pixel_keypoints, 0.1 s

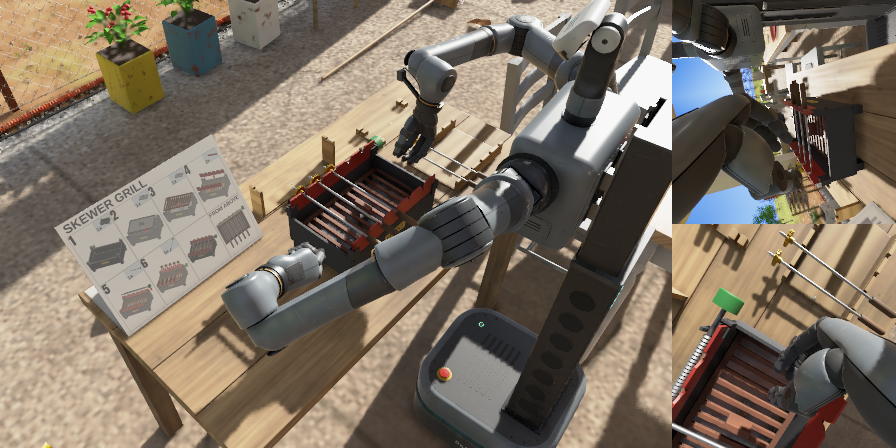R 166 -184 1506, -58 80 18, 48 16 87, 18, tips 17 30 124, 25 64 125, 6 64 125, -14 64 121. L -82 76 1163, -22 -19 96, -95 25 -17, 34, tips 17 -22 123, 26 -72 125, 6 -72 125, -13 -40 66. Base. Camera 1165, -1 -68 -73

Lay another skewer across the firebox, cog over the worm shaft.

R603327522572380520579387524t500500500i500500500m500500500r500500500 L468581500444562500472550500t500501500i500500500m500500499r500500500 B500500500
